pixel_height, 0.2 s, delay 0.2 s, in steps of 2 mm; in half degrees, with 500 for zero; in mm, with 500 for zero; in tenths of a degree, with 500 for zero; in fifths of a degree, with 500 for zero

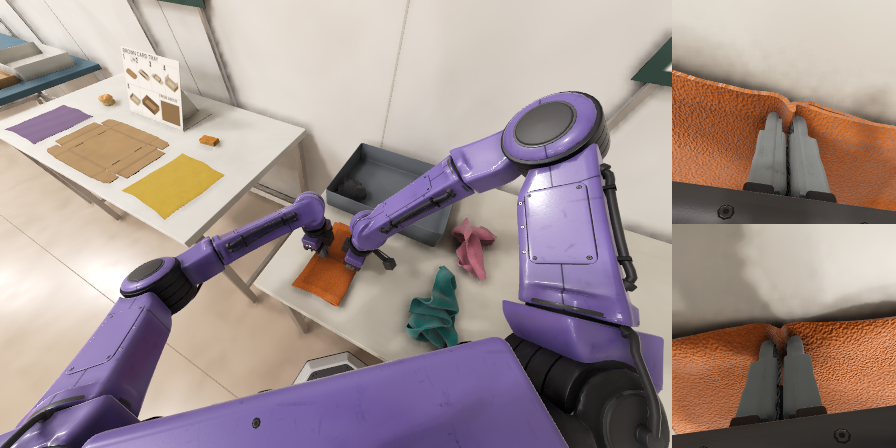R 50 647 312, -13 99 6, -41 0 -91, 8. L -41 649 354, 13 99 -5, 41 -1 91, 6. Base. Head -11 54. Camera 1489, 0 81 58, 100 0 0

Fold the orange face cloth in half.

R352256443500500500499 L322244443500500500501 B500500500 E501500
